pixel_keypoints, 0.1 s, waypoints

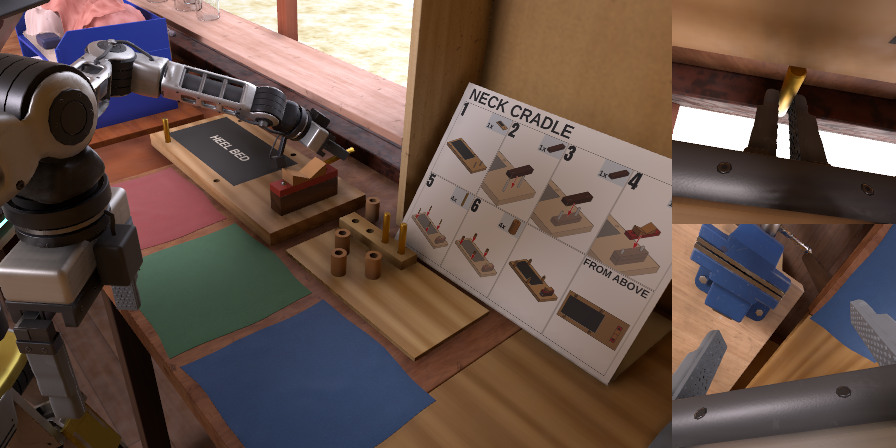R -195 100 497, -1 83 56, 8 -55 83, 110. L 8 -153 1278, 65 33 68, -50 -49 72, 11. Base. Camera 1517, 1 -83 -56

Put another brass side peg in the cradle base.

R231499500 L460353502498384498503390504 B500500500
